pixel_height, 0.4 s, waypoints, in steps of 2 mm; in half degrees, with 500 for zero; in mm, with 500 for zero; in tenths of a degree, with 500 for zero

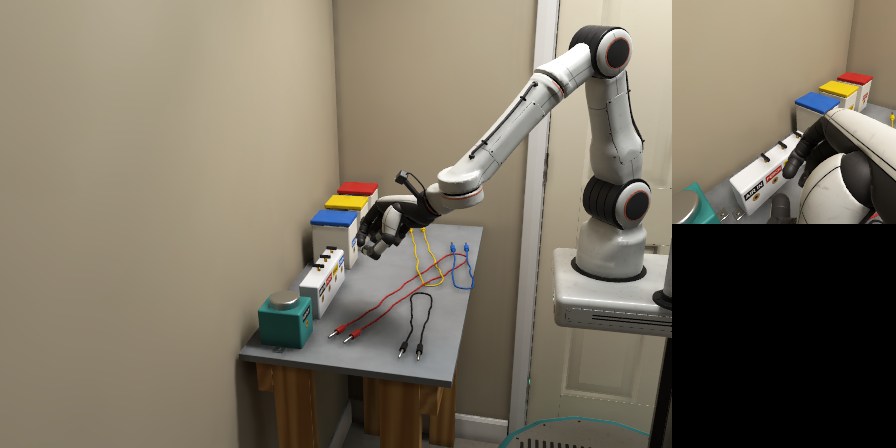R 34 594 1350, -62 78 -10, -21 -5 98, 10, tips 24 44 155, 25 89 157, 9 62 105, -14 57 94, -30 56 85. Base. Camera 1624, -2 36 93, 100 4 0

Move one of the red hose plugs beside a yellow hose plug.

R367299462499486484501t500500500i500500500m500500501r500500500l501500500 B500500500
